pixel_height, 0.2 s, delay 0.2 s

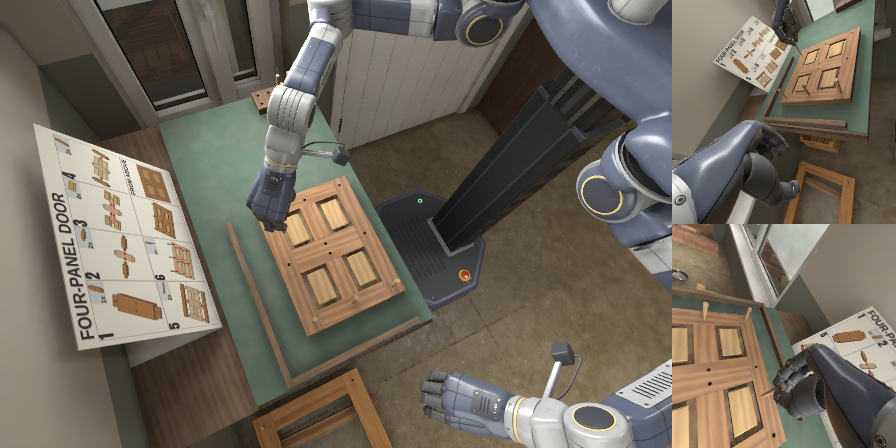R -57 687 295, 1 100 1, -34 1 -94, 0, tips 15 38 124, 24 54 125, 6 49 125, -10 41 61, -21 41 55. L 256 683 -23, 0 100 0, 94 0 -34, 45, tips 14 -17 125, 21 -78 126, 4 -77 126, -13 -78 122, -28 -80 109. Base. Camera 825, 7 92 39, 100 -8 0

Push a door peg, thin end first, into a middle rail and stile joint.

R284252126500505501500t501504499i499497499m500499499r500500500l501500500 L448389142500500500499t500500500i500500500r500499500l500500500 B500500500
